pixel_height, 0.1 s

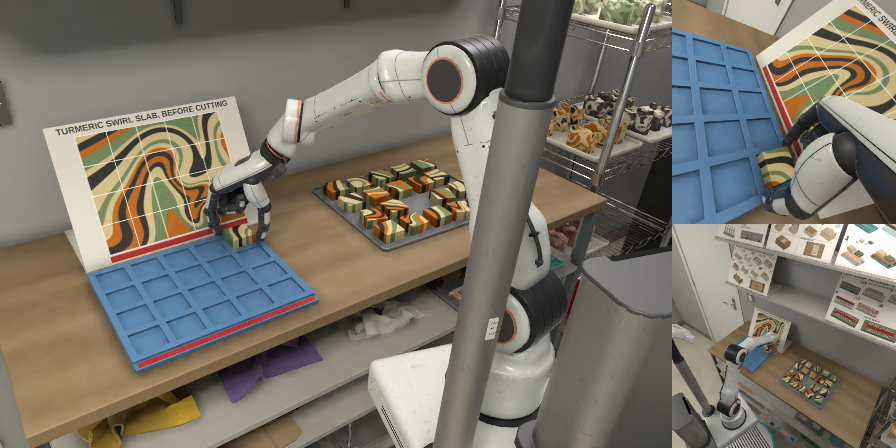R -188 683 1086, 0 100 0, -99 0 17, 49, tips 21 18 177, 21 114 178, 9 63 94, -14 59 84, -30 58 76. Base. Camera 724, 2 52 86, 100 -4 0

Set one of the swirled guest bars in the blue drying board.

R239220062500503500501t500500500m500499503r500499503l500499502 B500500500
